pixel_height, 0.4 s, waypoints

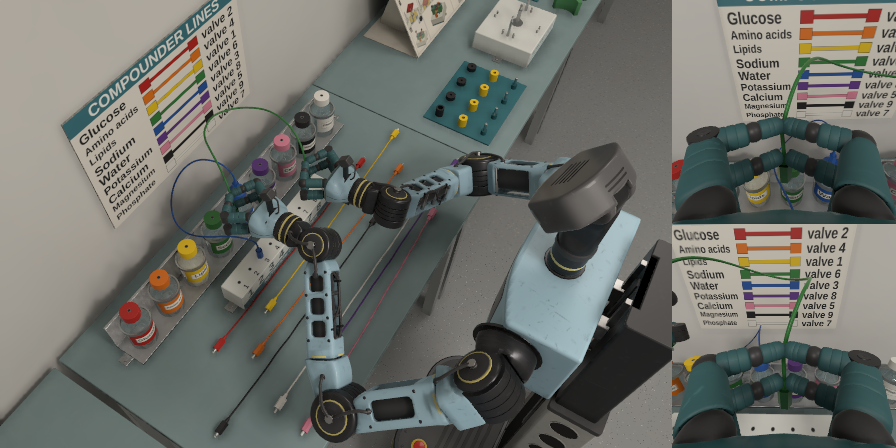R -66 1032 843, -86 3 51, 51 0 86, 0, tips 19 -5 108, 19 7 108, -19 8 108, -19 -8 109. L -207 994 729, -84 6 53, 54 3 84, 0, tips 19 5 108, 19 -7 109, -19 -8 109, -19 9 108. Base. Camera 1281, 1 83 56, 100 -1 0

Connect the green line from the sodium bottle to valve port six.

R284189168500501503500t500505496i500491493m500491494r500509493 L205190237502498502500t500494496i500509494m500510493r500491494 B500500500
